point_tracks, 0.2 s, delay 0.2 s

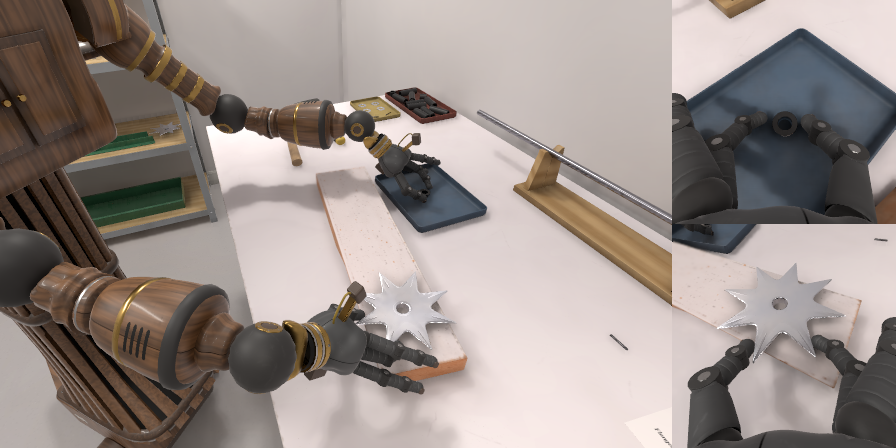R 65 173 609, 64 9 77, 67 43 -61, 66, tips 0 -44 145, 23 102 129, 0 40 147, -23 102 129. L 229 -88 979, 73 66 17, -41 62 -66, 39, tips 0 29 145, 23 -102 130, 0 -28 147, -23 -101 130. Camera 571, -4 -78 -62
0: (326.7, 341.0, 0.517)
1: (356.6, 314.7, 0.635)
2: (395.5, 346.7, 0.583)
3: (0.000, -0.044, 0.145)
4: (0.023, 0.102, 0.129)
5: (0.000, 0.040, 0.147)
6: (-0.023, 0.102, 0.129)
10: (390.7, 156.9, 0.958)
11: (420.1, 195.6, 0.959)
12: (426.1, 182.7, 0.998)
13: (0.000, 0.029, 0.145)
14: (0.023, -0.102, 0.130)
15: (0.000, -0.028, 0.147)
16: (-0.023, -0.101, 0.130)

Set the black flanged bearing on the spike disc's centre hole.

0: (326.5, 339.9, 0.518)
1: (359.8, 316.7, 0.631)
2: (391.2, 342.4, 0.589)
3: (0.000, -0.039, 0.144)
4: (0.023, 0.093, 0.138)
5: (0.000, 0.032, 0.146)
6: (-0.023, 0.093, 0.138)
10: (389.5, 156.4, 0.960)
11: (419.3, 194.1, 0.963)
12: (424.5, 182.9, 0.997)
13: (0.000, 0.025, 0.144)
14: (0.023, -0.100, 0.131)
15: (0.000, -0.022, 0.145)
16: (-0.023, -0.101, 0.131)
